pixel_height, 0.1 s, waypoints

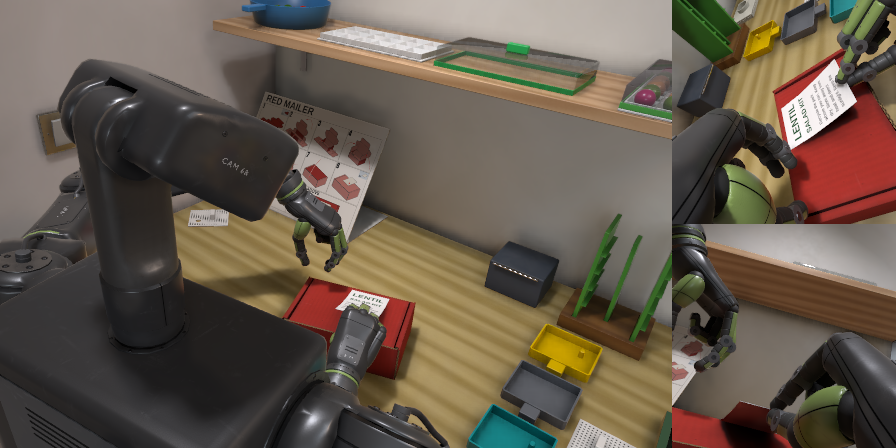R 67 604 735, 16 35 92, 31 -91 29, 0, tips 15 40 124, 17 51 125, 7 45 64, -10 43 57, -22 41 52. L -3 577 854, -1 100 0, -99 -1 15, 29, tips 15 -25 124, 23 -69 125, 7 -68 125, -10 -40 66, -22 -39 59. Base. Camera 715, 3 50 87, 100 -6 0

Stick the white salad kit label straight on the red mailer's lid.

R353315107501500501500t504506498i501494498m500500498r500499499l500500500 L316261138500500500501t500500500i500500500m500500500r500500500l500500499 B499500500
